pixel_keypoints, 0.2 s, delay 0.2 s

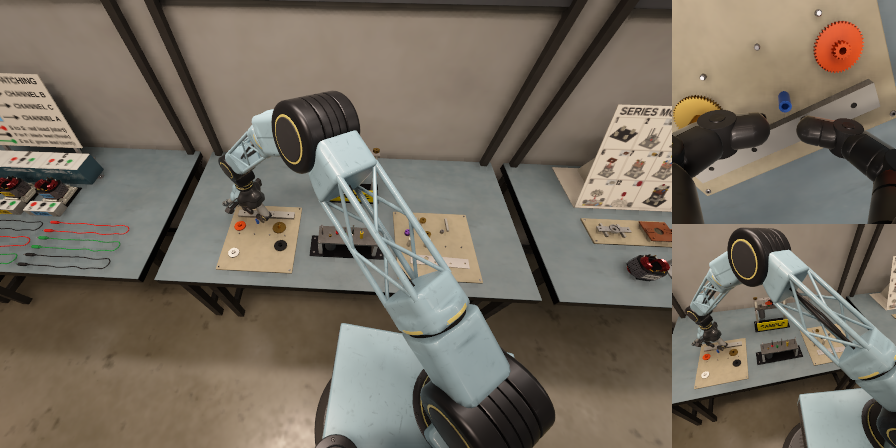R -313 -34 1076, -5 54 84, -84 -48 26, 20, tips 0 -23 157, 30 125 157, 0 20 160, -30 125 157. Base. Camera 1790, 0 -57 -82

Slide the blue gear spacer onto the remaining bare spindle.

R412458511424492509414482511t500500500i500499500m500500500r500500500
